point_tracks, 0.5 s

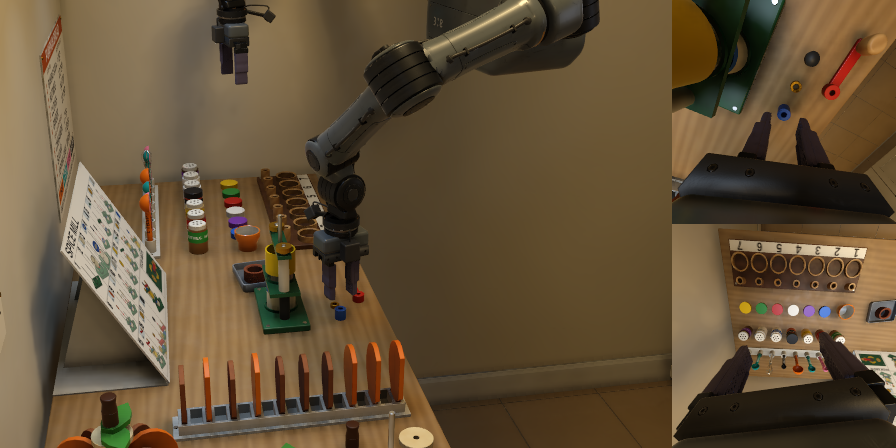R -240 -353 2123, -1 92 40, 41 37 -83, 94. L 9 125 1733, -1 92 40, 88 -18 43, 36. Base. Camera 868, 1 -92 -40
0: (231.2, 21.5, 2.075)
1: (225.5, 67.4, 2.171)
2: (241.0, 78.5, 2.076)
10: (340.1, 231.3, 1.685)
11: (352.4, 285.2, 1.745)
12: (326.5, 291.5, 1.721)
base: (0.000, 0.000, 0.000)

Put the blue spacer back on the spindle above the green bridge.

0: (231.3, 21.5, 2.075)
1: (225.5, 67.5, 2.170)
2: (241.0, 78.5, 2.076)
10: (340.6, 234.5, 1.688)
11: (352.3, 288.4, 1.748)
12: (326.6, 294.6, 1.723)
